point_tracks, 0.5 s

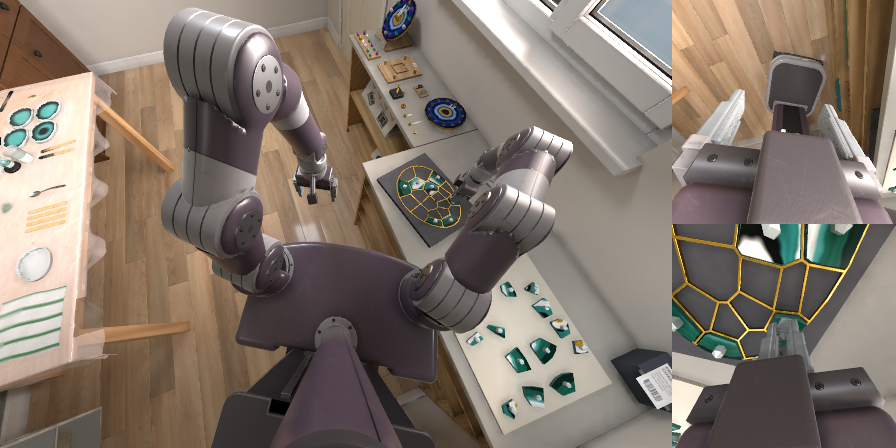R 472 -105 884, -1 37 93, 48 -81 33, 12. L -59 -95 707, 0 36 93, 99 16 -6, 94. Base. Camera 1589, 0 -36 -93
0: (472.1, 179.6, 0.773)
1: (453.4, 199.5, 0.879)
2: (455.8, 193.3, 0.889)
10: (312.9, 170.7, 0.595)
11: (334.2, 195.5, 0.703)
12: (298.8, 190.0, 0.710)
base: (0.000, 0.000, 0.000)

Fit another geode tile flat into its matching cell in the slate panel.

0: (471.4, 180.3, 0.776)
1: (453.3, 198.9, 0.884)
2: (454.9, 194.9, 0.891)
